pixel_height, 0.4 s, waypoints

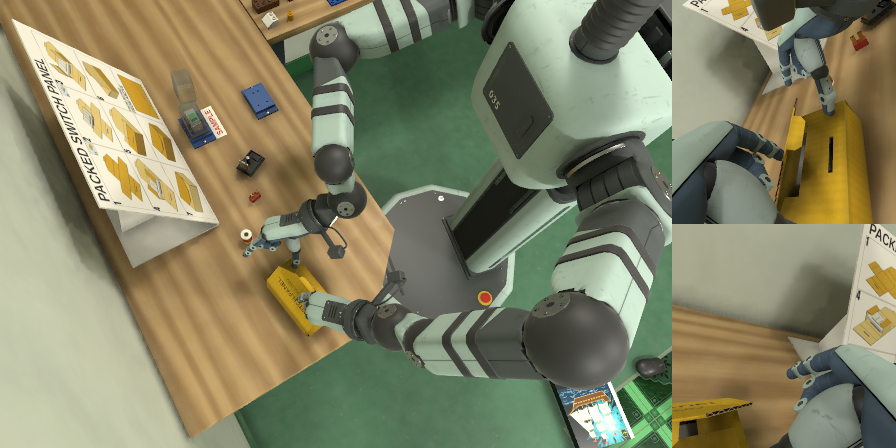R -77 885 272, -25 87 -43, -97 -21 14, 58, tips 14 -7 103, 13 89 104, 5 37 62, -9 34 55. L 22 871 178, -9 98 16, 96 13 -24, 49, tips 13 2 104, 13 -81 106, 5 -37 63, -8 -34 55. Base. Camera 947, 5 93 36, 100 -5 0

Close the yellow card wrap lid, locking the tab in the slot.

R270257055502500502497t489503499m500500500r500500500 L324308059503512511498t500500500i500504499m500500499r500500499 B500500500
